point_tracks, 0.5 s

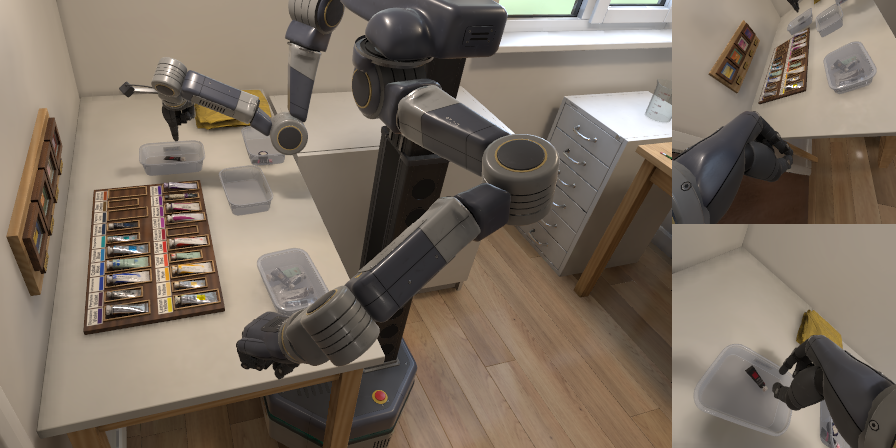R -430 -243 1380, -6 77 63, -22 -63 75, 6, tips 15 32 123, 16 61 124, 6 43 72, -10 40 65, -21 39 58. L -88 213 764, -9 77 63, 74 47 -48, 0, tips 14 -39 123, 19 -49 125, 7 -44 68, -10 -41 61, -21 -40 55. Base. Camera 804, 9 -77 -63
0: (168.3, 90.5, 1.304)
1: (174.8, 134.7, 1.370)
2: (174.9, 130.0, 1.389)
3: (0.015, 0.032, 0.123)
4: (0.016, 0.061, 0.124)
5: (0.006, 0.043, 0.072)
6: (-0.010, 0.040, 0.065)
7: (-0.021, 0.039, 0.058)
10: (277.3, 312.5, 0.689)
11: (280.3, 370.3, 0.760)
12: (271.0, 362.1, 0.769)
13: (0.014, -0.039, 0.123)
14: (0.019, -0.049, 0.125)
15: (0.007, -0.044, 0.068)
16: (-0.010, -0.041, 0.061)
17: (-0.021, -0.040, 0.055)
base: (0.000, 0.000, 0.000)

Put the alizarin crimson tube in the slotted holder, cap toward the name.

0: (171.6, 96.4, 1.315)
1: (174.2, 139.9, 1.380)
2: (178.3, 135.3, 1.400)
3: (0.014, 0.029, 0.124)
4: (0.015, 0.064, 0.125)
5: (0.006, 0.042, 0.073)
7: (-0.022, 0.039, 0.059)
10: (277.2, 312.5, 0.689)
11: (280.3, 370.4, 0.759)
12: (270.9, 362.1, 0.769)
13: (0.014, -0.043, 0.123)
14: (0.019, -0.052, 0.125)
